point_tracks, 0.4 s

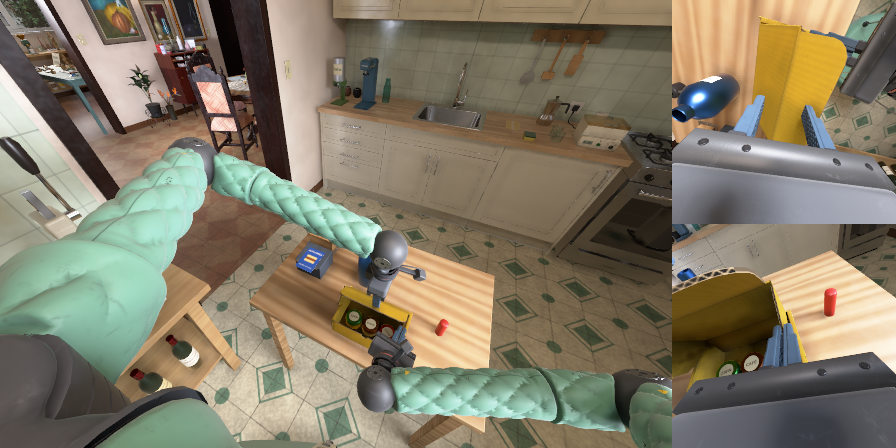R 193 319 728, 49 -24 84, 83 42 -37, 2. L 127 202 706, 5 69 72, -46 66 -60, 53. Base. Camera 1623, 0 -74 -67
0: (387.6, 359.4, 0.628)
1: (396.7, 328.6, 0.732)
2: (403.6, 332.8, 0.724)
10: (383.3, 270.2, 0.619)
11: (374.8, 304.2, 0.684)
12: (383.7, 283.1, 0.727)
base: (0.000, 0.000, 0.000)

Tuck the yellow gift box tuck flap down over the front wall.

0: (387.6, 358.5, 0.628)
1: (397.2, 328.4, 0.732)
2: (403.4, 332.3, 0.725)
10: (379.1, 283.2, 0.626)
11: (371.8, 313.7, 0.696)
12: (381.0, 291.5, 0.737)
base: (0.000, 0.000, 0.001)
